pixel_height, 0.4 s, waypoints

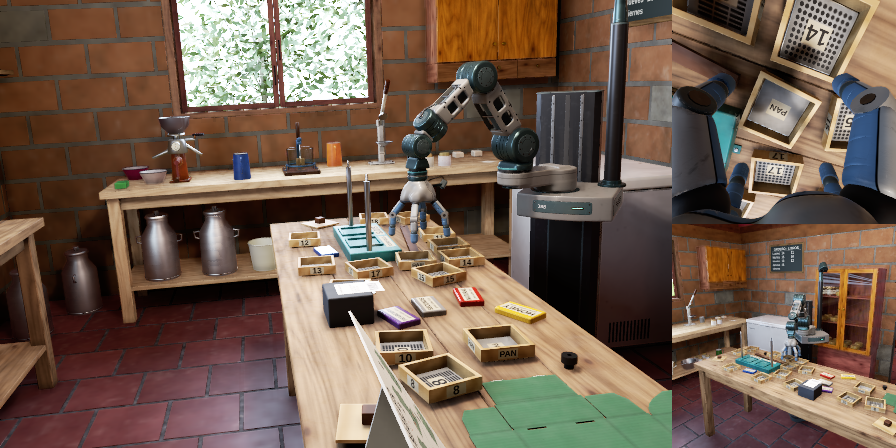R 232 454 1819, 1 100 0, -29 0 -96, 150, tips 0 -85 158, 84 0 158, 0 84 158, -84 0 158. Base. Camera 567, -1 22 97, 100 5 0

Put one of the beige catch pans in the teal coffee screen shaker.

R414245064500516501501t500500500i500500500m500500500r500500500
